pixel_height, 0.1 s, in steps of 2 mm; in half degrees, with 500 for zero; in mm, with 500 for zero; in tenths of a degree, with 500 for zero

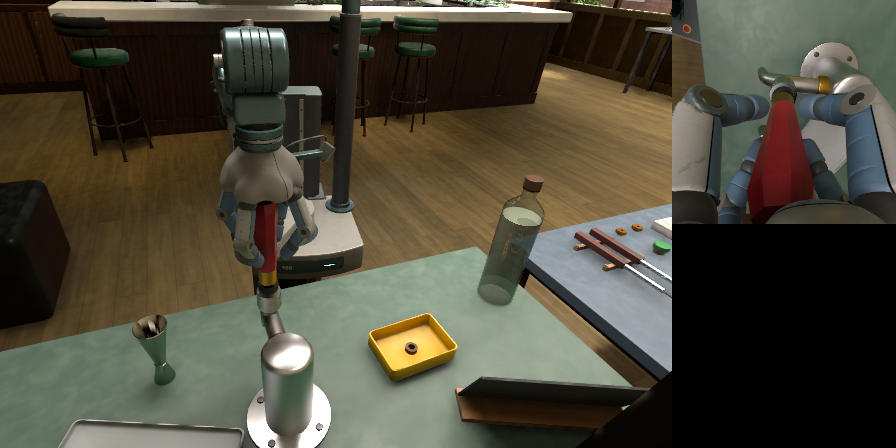R -89 360 490, 0 100 0, -29 0 -96, 45, tips 0 -32 157, 32 0 157, 0 32 157, -32 0 157. Base. Camera 1556, 2 55 84, 100 -4 0

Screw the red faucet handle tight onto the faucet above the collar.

R266243598500443500499i500500500m500500500r499500500 B500500500
